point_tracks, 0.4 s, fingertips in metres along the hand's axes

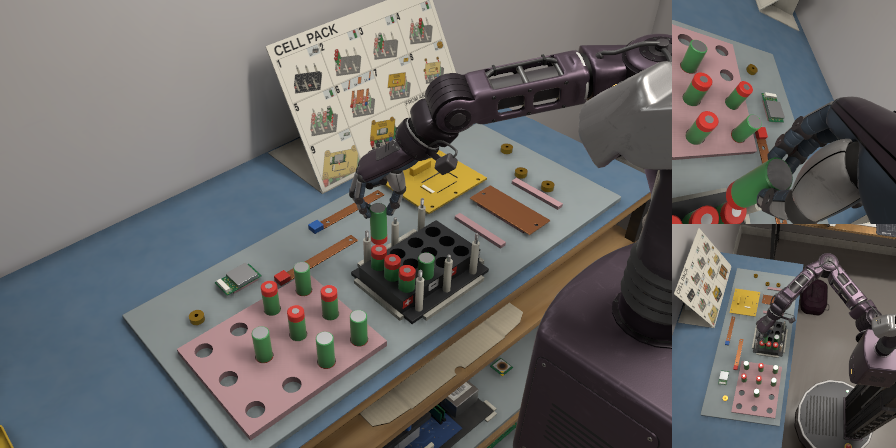R 65 -23 1051, 3 76 65, -100 -3 8, 19, tips 13 24 104, 20 56 105, 5 55 105, -9 35 47, -18 35 43. Base. Camera 1708, -4 -76 -65
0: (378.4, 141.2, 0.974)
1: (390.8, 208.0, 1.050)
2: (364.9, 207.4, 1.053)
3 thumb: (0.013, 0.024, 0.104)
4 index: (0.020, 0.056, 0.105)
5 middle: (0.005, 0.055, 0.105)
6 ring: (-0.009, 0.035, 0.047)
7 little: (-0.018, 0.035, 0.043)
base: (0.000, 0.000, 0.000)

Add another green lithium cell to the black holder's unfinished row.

0: (413.1, 163.3, 1.023)
1: (418.6, 225.5, 1.100)
2: (403.0, 225.2, 1.102)
3 thumb: (0.014, 0.038, 0.100)
4 index: (0.019, 0.047, 0.102)
5 middle: (0.005, 0.048, 0.102)
